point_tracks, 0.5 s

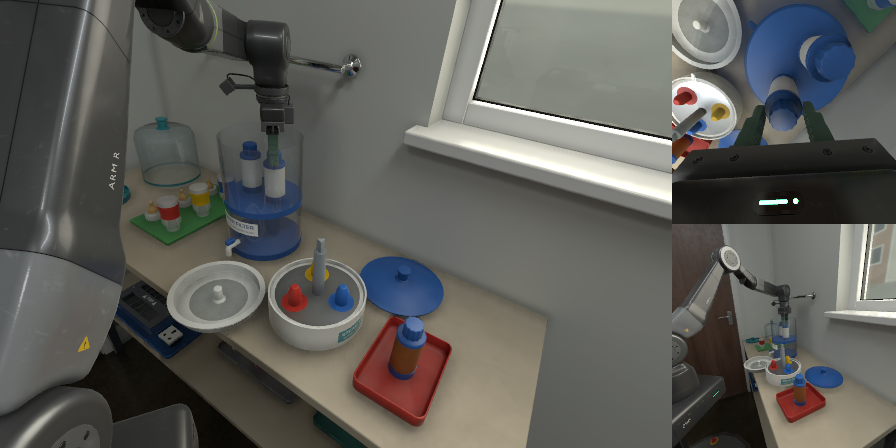R -141 -154 761, -8 83 55, -17 -56 81, 47. Base. Camera 1297, 8 -83 -55
0: (271.0, 99.8, 0.695)
1: (272.8, 160.8, 0.734)
2: (272.3, 149.1, 0.788)
base: (0.000, 0.000, 0.000)

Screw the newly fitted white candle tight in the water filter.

0: (270.8, 100.1, 0.695)
1: (272.8, 156.8, 0.753)
2: (272.6, 153.2, 0.770)
